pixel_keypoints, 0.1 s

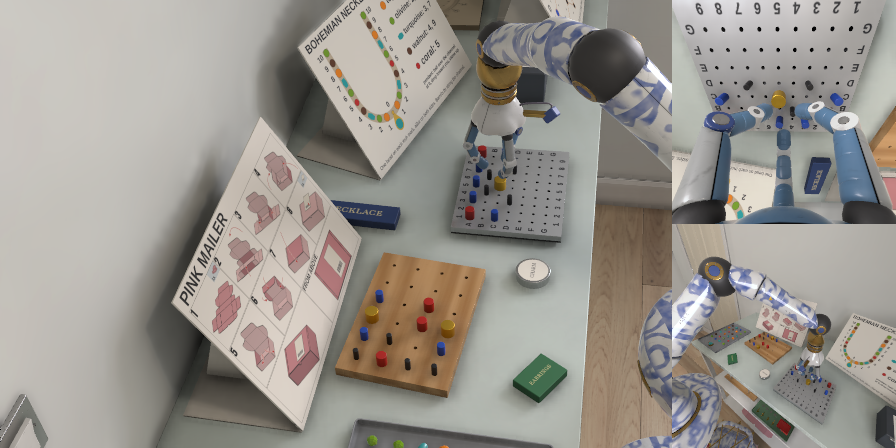R 290 -110 1736, 10 72 68, -69 55 -48, 31, tips 0 -23 147, 20 12 147, -20 11 146. Camera 2017, -10 -73 -67

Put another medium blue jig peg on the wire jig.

R643348485653417486634441484t500501500i500500500m499501500
